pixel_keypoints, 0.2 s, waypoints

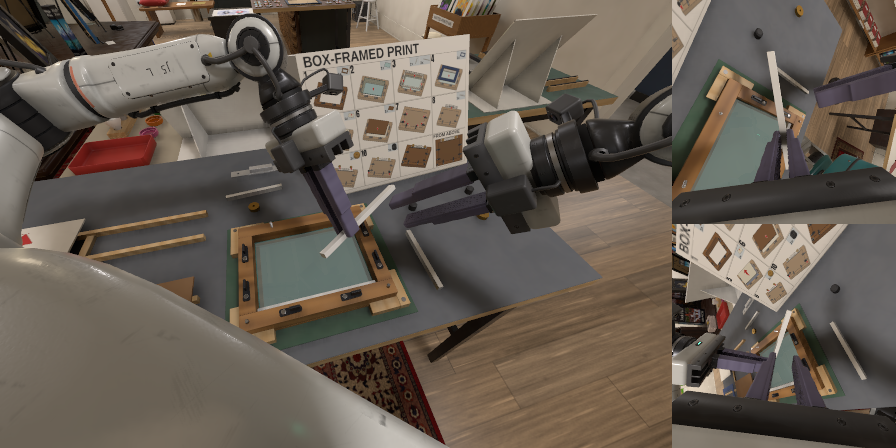R 108 -21 380, -63 22 74, 64 69 34, 30. L 16 5 402, 42 81 42, 65 6 -75, 11. Base. Camera 423, 0 -64 -77

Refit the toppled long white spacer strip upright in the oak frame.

R654438501560461500577495500 L480412490530505479518507470 B500500500
